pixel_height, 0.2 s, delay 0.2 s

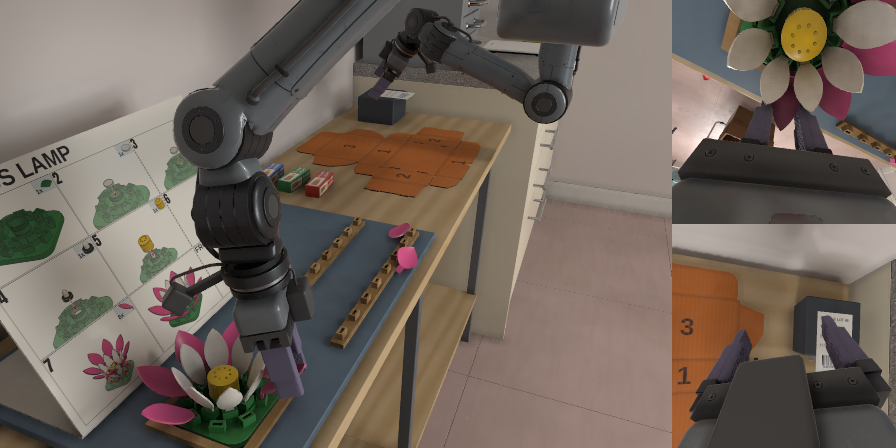R 112 379 1567, -48 79 39, 20 -33 92, 94. L -52 448 499, 21 98 -2, 3 1 100, 31. Base. Camera 512, 0 46 89, 100 0 0

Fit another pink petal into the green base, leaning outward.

R377082133 L290375061500500500498 B500500500
